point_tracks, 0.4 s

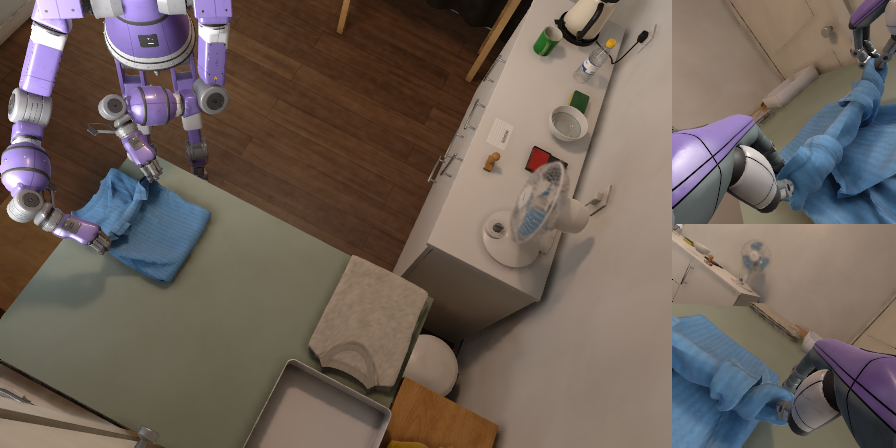R -658 54 1536, 17 48 86, 94 18 -28, 0, tips 15 48 120, 18 60 125, 4 57 124, -12 54 122. L -567 -145 1647, 6 62 78, -66 -56 50, 1, tips 15 -44 122, 17 -60 125, 3 -59 125, -13 -54 121. Base. Camera 2426, 16 -39 -91
0: (77.1, 221.5, 1.433)
1: (98.6, 241.5, 1.539)
2: (104.4, 242.9, 1.533)
3: (0.015, 0.048, 0.120)
4: (0.018, 0.060, 0.125)
5: (0.004, 0.057, 0.124)
6: (-0.012, 0.054, 0.122)
10: (133.5, 146.2, 1.553)
11: (145.8, 173.4, 1.652)
12: (149.1, 176.9, 1.642)
13: (0.015, -0.044, 0.122)
14: (0.017, -0.060, 0.125)
15: (0.003, -0.059, 0.125)
16: (-0.013, -0.054, 0.121)
base: (0.000, 0.000, 0.000)

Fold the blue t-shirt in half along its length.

0: (74.9, 220.8, 1.436)
1: (96.8, 241.0, 1.541)
2: (102.6, 242.3, 1.536)
3: (0.019, 0.069, 0.109)
4: (0.019, 0.040, 0.117)
5: (0.004, 0.051, 0.121)
10: (131.3, 145.7, 1.557)
11: (144.1, 173.0, 1.655)
12: (147.3, 176.4, 1.645)
13: (0.019, -0.070, 0.108)
14: (0.019, -0.039, 0.116)
15: (0.004, -0.049, 0.120)
